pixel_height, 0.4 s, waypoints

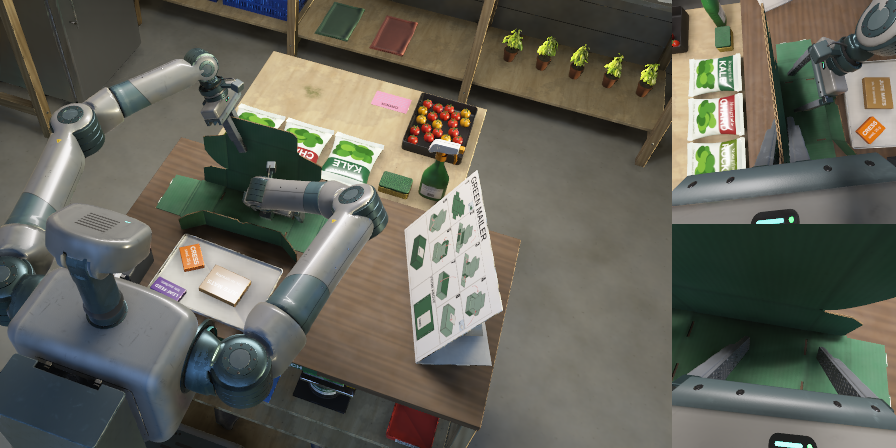R -60 1511 1243, 14 86 48, 96 0 -27, 125. L -160 1331 1325, 38 91 -14, -30 -2 -95, 13. Base. Camera 1529, 5 78 62, 100 -7 0

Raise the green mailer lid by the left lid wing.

R279218000496501501501 L246145198498500498499 B500500500
